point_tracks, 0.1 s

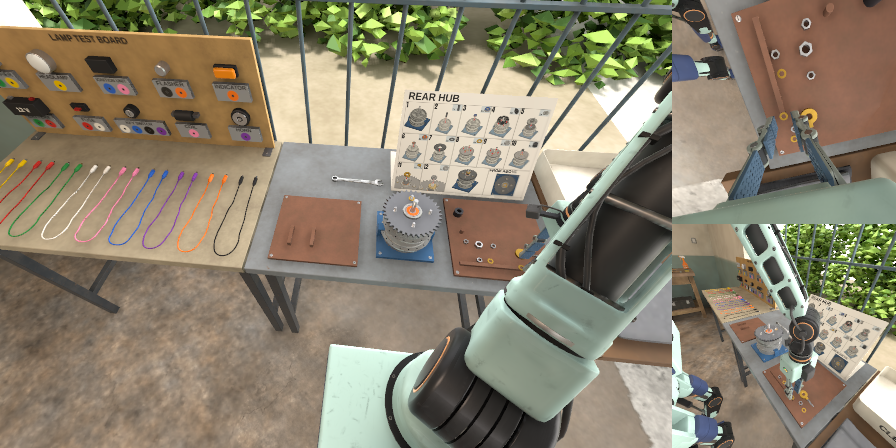R 496 91 738, -1 57 82, 10 -82 57, 27. Base. Camera 710, 0 -57 -82
0: (559.4, 233.4, 0.639)
1: (531.6, 267.0, 0.725)
2: (526.5, 250.7, 0.751)
base: (0.000, 0.000, 0.000)

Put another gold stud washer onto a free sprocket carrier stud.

0: (556.7, 236.5, 0.648)
1: (529.5, 269.3, 0.733)
2: (524.5, 253.1, 0.760)
